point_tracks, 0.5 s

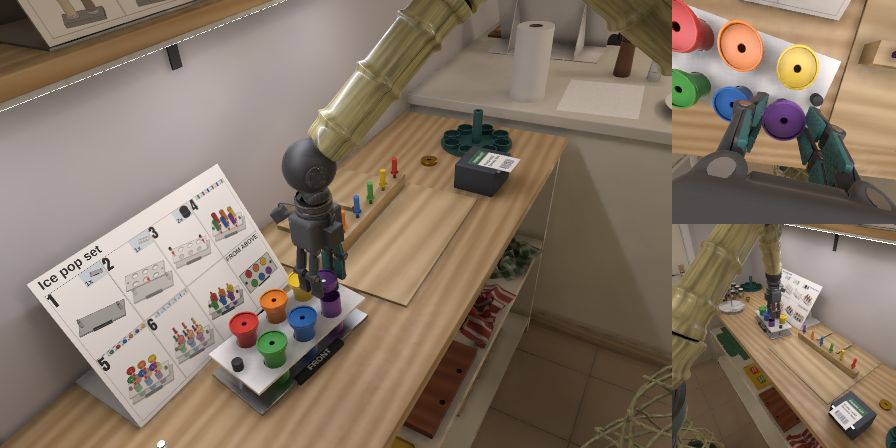R -25 96 947, 8 81 58, 65 -48 59, 50. Base. Camera 1616, -8 -81 -58
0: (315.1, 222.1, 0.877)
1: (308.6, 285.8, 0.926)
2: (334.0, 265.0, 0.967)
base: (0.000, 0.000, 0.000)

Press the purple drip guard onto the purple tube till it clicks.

0: (317.6, 226.1, 0.878)
1: (312.7, 288.0, 0.929)
2: (334.6, 270.2, 0.965)
